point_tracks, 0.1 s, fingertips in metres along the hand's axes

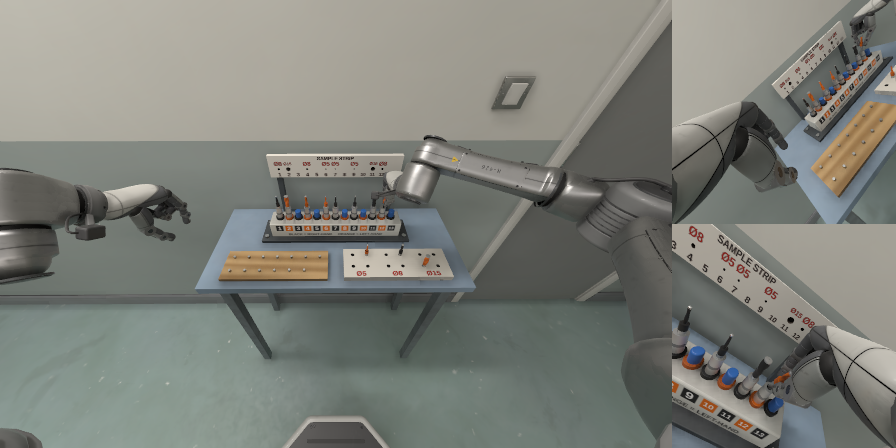R 162 -77 734, 0 50 86, 0 -86 50, 0, tips 17 38 134, 18 61 135, 7 49 68, -11 47 60. L -361 7 517, 7 57 82, -33 79 -53, 18, tips 15 -27 134, 17 -75 136, 7 -47 80, -11 -44 71. Base. Head 0 43. Camera 592, 0 -72 -69
0: (393.3, 173.5, 0.630)
1: (385.4, 201.7, 0.729)
2: (384.7, 196.6, 0.739)
3 thumb: (0.017, 0.038, 0.134)
4 index: (0.018, 0.061, 0.135)
5 middle: (0.007, 0.049, 0.068)
6 ring: (-0.011, 0.047, 0.060)
10: (135.2, 189.5, 0.419)
11: (170.6, 232.8, 0.507)
12: (182.1, 219.6, 0.527)
13 thumb: (0.015, -0.027, 0.134)
14 index: (0.017, -0.075, 0.136)
15 middle: (0.007, -0.047, 0.080)
16 ring: (-0.011, -0.044, 0.071)
base: (0.000, 0.000, 0.000)
head: (0.000, 0.758)

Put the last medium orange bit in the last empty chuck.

0: (393.2, 173.8, 0.631)
1: (385.4, 202.4, 0.729)
2: (384.7, 197.4, 0.739)
3 thumb: (0.017, 0.049, 0.130)
4 index: (0.019, 0.051, 0.131)
5 middle: (0.007, 0.048, 0.068)
6 ring: (-0.011, 0.046, 0.060)
10: (135.1, 189.5, 0.419)
11: (170.5, 232.9, 0.507)
12: (182.2, 219.6, 0.527)
14 index: (0.017, -0.074, 0.136)
head: (-0.001, 0.756)
